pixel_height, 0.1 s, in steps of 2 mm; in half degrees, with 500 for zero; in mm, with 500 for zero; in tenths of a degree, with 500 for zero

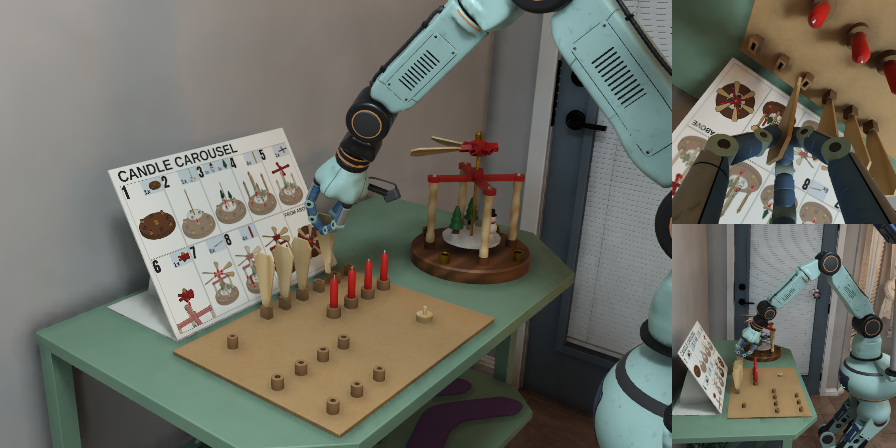R -15 473 1273, -31 88 35, -60 10 -80, 1, tips 0 -12 147, 6 4 147, -5 3 146. Base. Camera 1436, 1 35 94, 100 -2 0

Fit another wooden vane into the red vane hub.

R338211492515491481499t500511494i487492491m514491491
